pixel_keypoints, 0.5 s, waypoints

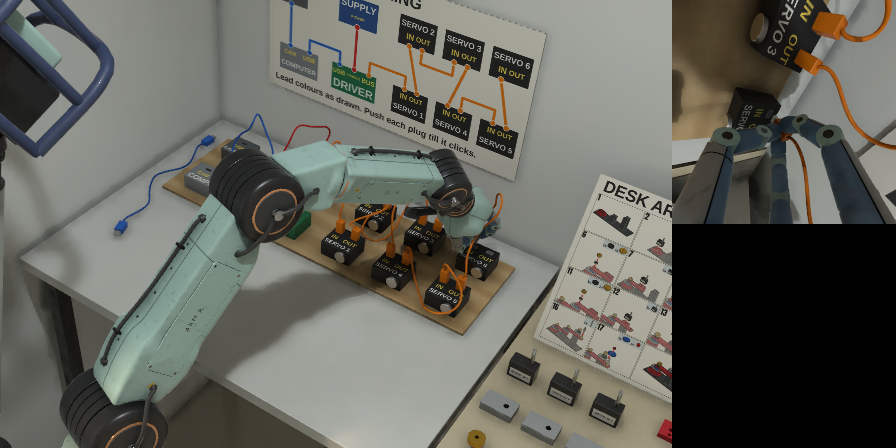R 255 11 1683, 35 32 88, 51 -86 11, 8, tips 0 -12 143, 13 -5 144, -10 -2 144. Base. Camera 1152, 5 -77 -64

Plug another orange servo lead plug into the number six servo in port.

R622484504632530504643503504t500511494i464494473m532491475 B500500500
